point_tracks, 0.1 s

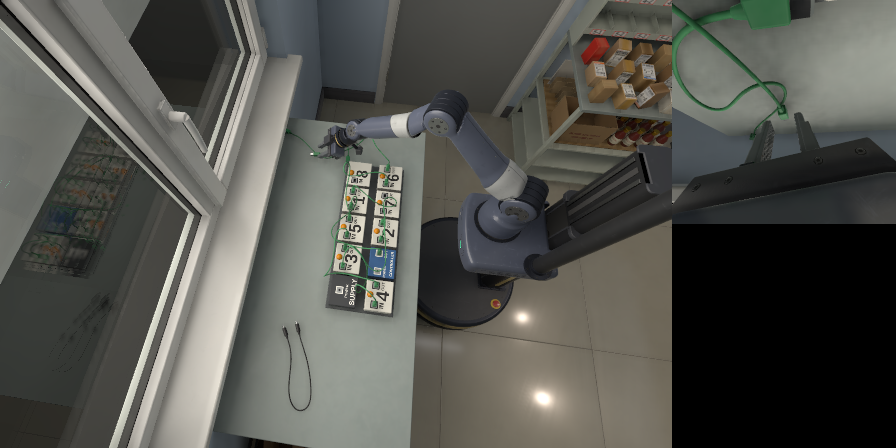R -59 -289 1321, -61 16 77, -1 98 -21, 32. Base. Camera 1935, -1 -38 -93
0: (339.1, 139.2, 1.228)
1: (320.3, 144.0, 1.326)
2: (320.1, 156.2, 1.315)
base: (0.000, 0.000, 0.000)

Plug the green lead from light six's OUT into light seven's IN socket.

0: (336.5, 140.6, 1.239)
1: (318.2, 145.1, 1.338)
2: (317.7, 157.1, 1.327)
